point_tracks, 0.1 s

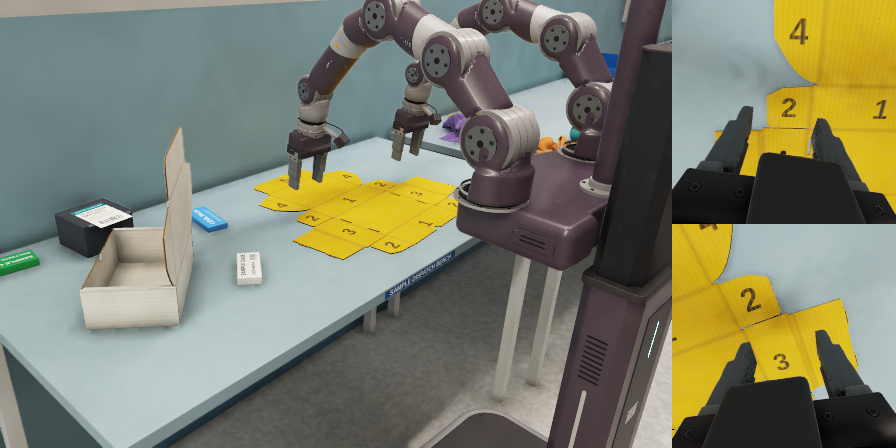R 193 -198 1643, -12 86 50, 73 -27 63, 65. L -72 -106 1418, -12 86 50, 72 -27 64, 64. Base. Camera 601, 3 -91 -42
0: (412.5, 110.6, 1.583)
1: (394.5, 154.8, 1.616)
2: (414.5, 148.9, 1.670)
10: (309.9, 132.0, 1.358)
11: (317.9, 174.8, 1.445)
12: (291.5, 182.7, 1.391)
base: (0.000, 0.000, 0.000)

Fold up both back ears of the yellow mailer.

0: (411.6, 109.1, 1.588)
1: (393.5, 153.1, 1.623)
2: (413.4, 147.1, 1.676)
10: (310.1, 132.3, 1.359)
11: (318.0, 175.1, 1.446)
12: (291.6, 183.0, 1.392)
